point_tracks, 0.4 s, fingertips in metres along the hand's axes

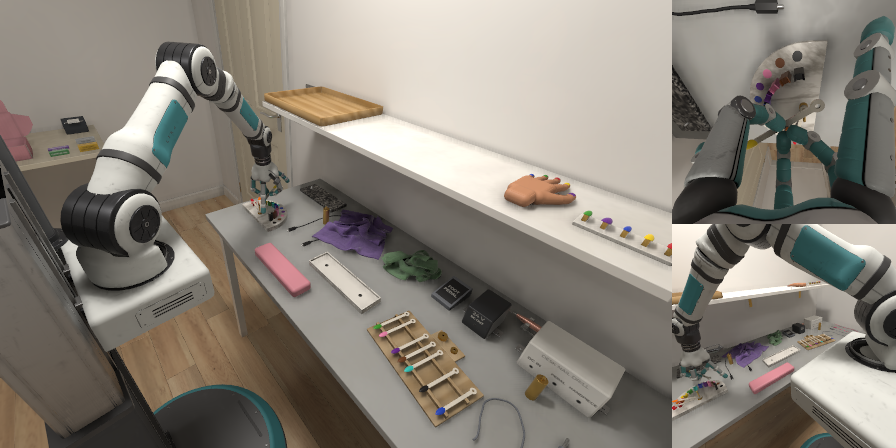R -267 -116 1258, -1 74 67, -95 -22 22, 7, tips 0 -11 133, 107 -35 135, 7 9 132, -7 9 132, -103 -34 136. Base. Camera 745, 4 -82 -57
0: (263.4, 167.7, 1.177)
1: (270.7, 194.4, 1.255)
2: (264.6, 193.0, 1.261)
3 thumb: (0.000, -0.011, 0.133)
4 index: (0.107, -0.035, 0.135)
5 middle: (0.007, 0.009, 0.132)
6 ring: (-0.007, 0.009, 0.132)
7 little: (-0.103, -0.034, 0.136)
base: (0.000, 0.000, 0.000)

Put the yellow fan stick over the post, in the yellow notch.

0: (258.0, 168.3, 1.250)
1: (263.8, 194.9, 1.319)
2: (258.3, 194.4, 1.321)
3 thumb: (0.000, -0.009, 0.132)
5 middle: (0.006, 0.008, 0.131)
6 ring: (-0.006, 0.008, 0.131)
